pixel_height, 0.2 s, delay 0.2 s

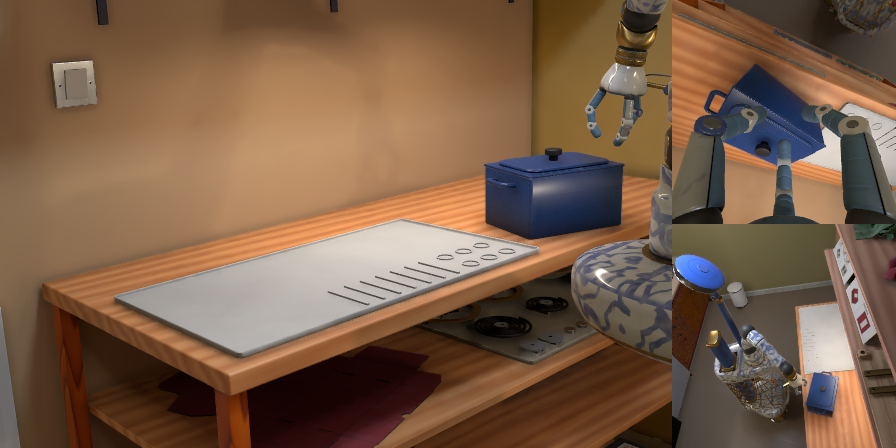R 560 290 1806, -13 98 16, -84 -3 -54, 46, tips 0 -31 147, 27 16 147, -27 16 147. Base. Camera 505, -1 25 97, 100 4 0

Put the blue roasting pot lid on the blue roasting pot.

R614133216499500500501i500500500m500500500 B500500500
